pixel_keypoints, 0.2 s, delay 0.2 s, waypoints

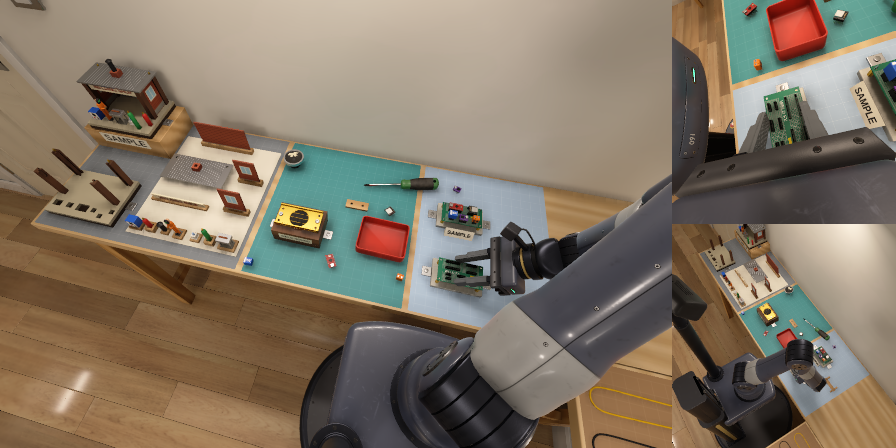R 279 103 698, -67 22 71, 24 -84 49, 46. Base. Head 14 60. Camera 706, 0 -50 -86

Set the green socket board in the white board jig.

R679559512622586515623553507 B500499500 E497499
